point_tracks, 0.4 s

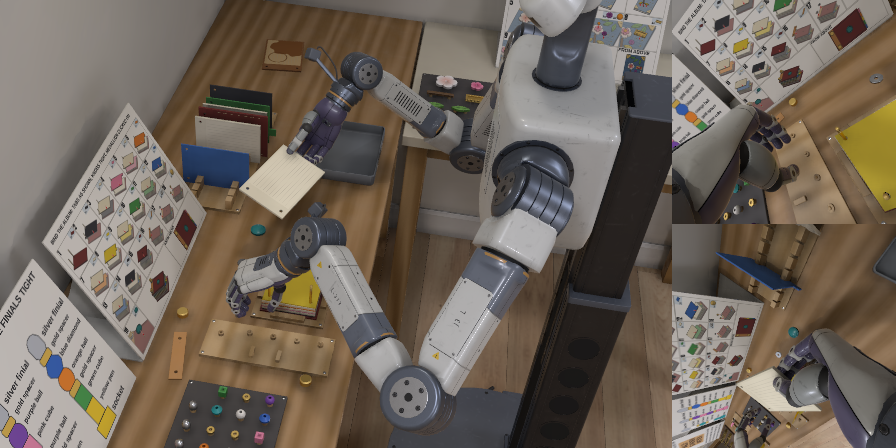R -91 -146 1877, -51 65 -56, -31 47 82, 0, tips 16 40 123, 19 55 125, 4 54 124, -13 52 121, -27 53 109. L -140 144 1687, -6 75 66, 98 15 -9, 31, tips 15 -24 125, 21 -70 126, 4 -70 126, -12 -70 122, -28 -72 110. Base. Camera 1325, 6 -75 -66
0: (320.4, 115.8, 1.944)
1: (291.1, 148.0, 1.868)
2: (288.4, 153.3, 1.885)
3: (0.016, 0.040, 0.123)
4: (0.019, 0.055, 0.125)
5: (0.004, 0.054, 0.124)
6: (-0.013, 0.052, 0.121)
7: (-0.027, 0.053, 0.109)
10: (257.9, 254.2, 1.608)
11: (271.5, 304.6, 1.684)
12: (244.1, 300.1, 1.689)
13: (0.015, -0.024, 0.125)
14: (0.021, -0.070, 0.126)
15: (0.004, -0.070, 0.126)
16: (-0.012, -0.070, 0.122)
17: (-0.028, -0.072, 0.110)
base: (0.000, 0.000, 0.000)

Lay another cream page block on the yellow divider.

0: (301.5, 158.5, 1.916)
1: (289.9, 197.2, 1.830)
2: (288.1, 203.6, 1.845)
3: (0.016, 0.060, 0.114)
4: (0.020, 0.040, 0.118)
5: (0.004, 0.050, 0.123)
6: (-0.013, 0.051, 0.121)
7: (-0.027, 0.054, 0.109)
10: (257.8, 254.3, 1.608)
11: (271.5, 304.7, 1.685)
12: (244.1, 300.2, 1.689)
14: (0.021, -0.069, 0.126)
17: (-0.027, -0.072, 0.110)
